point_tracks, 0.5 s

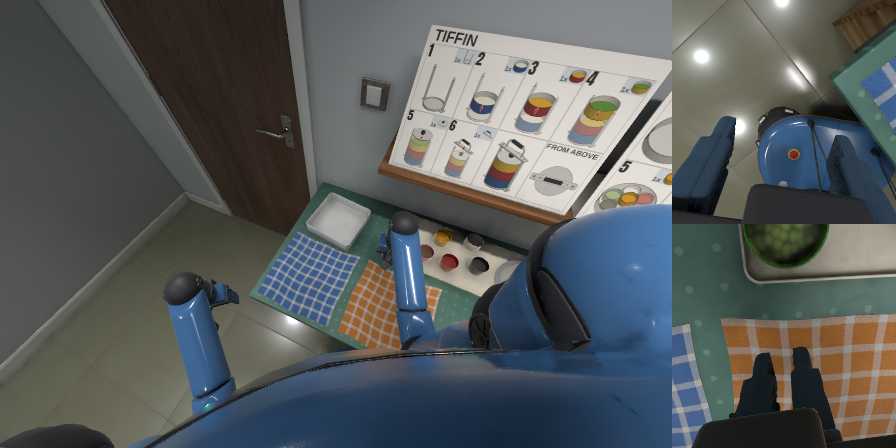R 181 123 836, 0 54 84, 95 27 -17, 15. L -348 242 738, -4 43 90, 96 -23 15, 70. Base. Camera 853, 0 -56 -83
0: (394.5, 242.1, 0.735)
1: (382.2, 257.0, 0.839)
2: (392.2, 260.0, 0.832)
10: (204.1, 295.3, 0.630)
11: (236.7, 297.6, 0.745)
12: (206.4, 305.8, 0.732)
base: (0.000, 0.000, 0.000)

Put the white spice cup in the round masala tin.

0: (421.0, 235.5, 0.757)
1: (406.1, 251.1, 0.861)
2: (415.8, 254.7, 0.853)
10: (204.1, 295.3, 0.631)
11: (236.7, 297.5, 0.746)
12: (206.5, 305.8, 0.732)
